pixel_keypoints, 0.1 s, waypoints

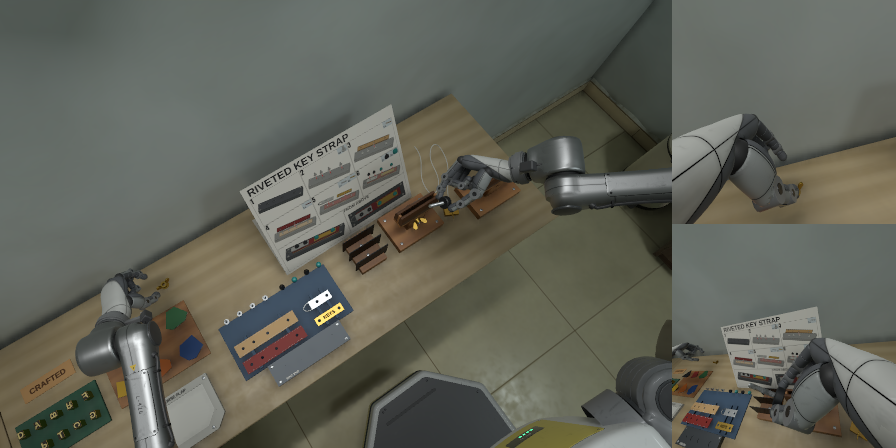R 241 -54 937, -58 71 39, -51 -70 50, 13, tips 15 28 134, 17 66 135, 7 49 67, -11 47 60. L -448 148 1028, 25 -1 97, 64 75 -16, 23, tips 14 -24 134, 16 -78 135, 7 -47 80, -11 -44 71. Base. Camera 1135, 0 -36 -93

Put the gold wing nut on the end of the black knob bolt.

R648398499611466504606457497t501517495i502483494m500499501r500499500 L274602517315604515304584516t500499500i500501500m500500500r500500499 B500500500
